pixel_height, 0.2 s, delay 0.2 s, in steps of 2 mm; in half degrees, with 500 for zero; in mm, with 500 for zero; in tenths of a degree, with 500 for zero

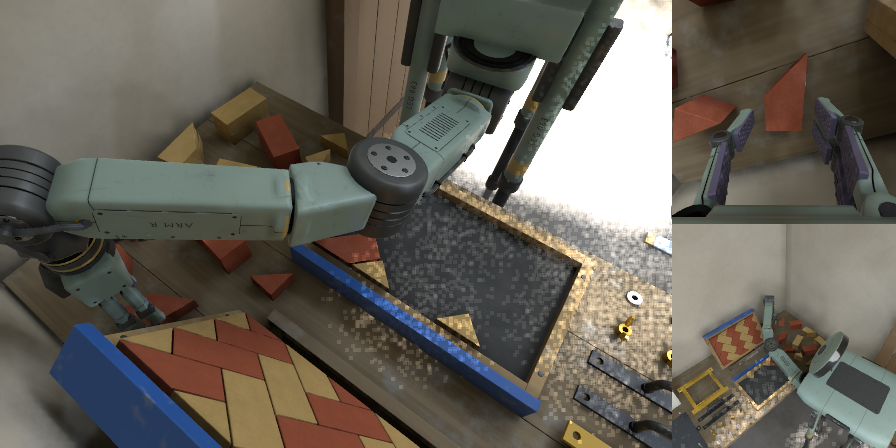R -288 534 215, 0 100 0, 58 0 -81, 64. Base. Camera 1454, -1 84 54, 100 1 0

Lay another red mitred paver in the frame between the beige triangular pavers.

R142306446500501500500 B500500500
